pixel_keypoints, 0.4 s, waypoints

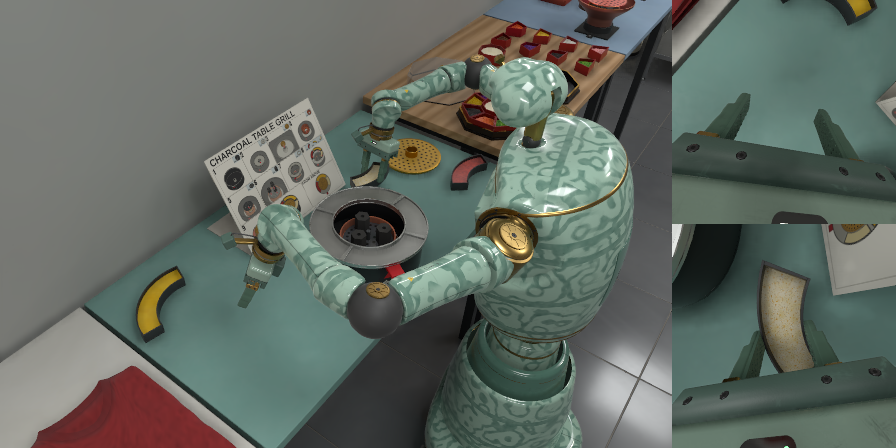R 105 -145 1750, -14 83 54, -74 -45 50, 49. L -190 136 1318, -40 65 64, 11 -66 74, 81. Base. Camera 1130, 0 -74 -67

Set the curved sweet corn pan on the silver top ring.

R547338458550402463531395454 L430541500 B500500500
